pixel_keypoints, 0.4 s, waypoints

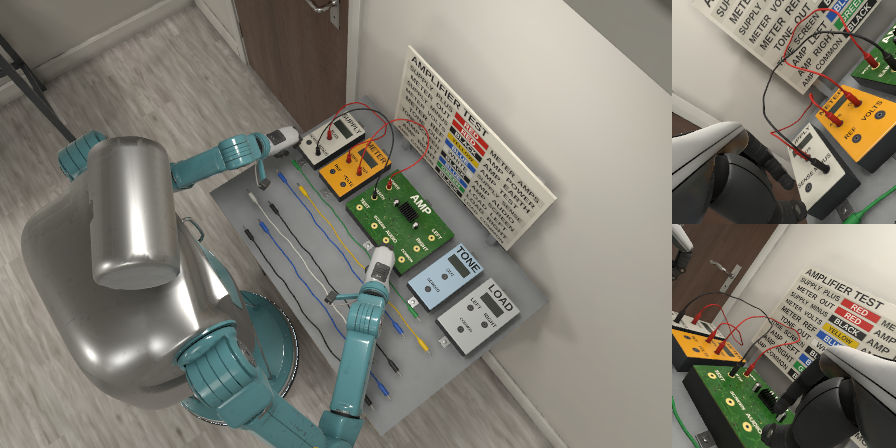R 104 77 1284, 7 -12 99, 40 -90 -14, 6, tips 15 32 124, 15 61 125, 7 44 74. L -119 -196 1389, 8 11 99, -76 65 -1, 6, tips 15 -32 124, 16 -62 125, 6 -44 74. Base. Camera 1348, 0 -36 -93

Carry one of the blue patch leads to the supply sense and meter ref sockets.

R533571504544588496551571497t500500500i500501500m500500499 L452394508446405507456393508t499500500i500500500m500500500 B500500500
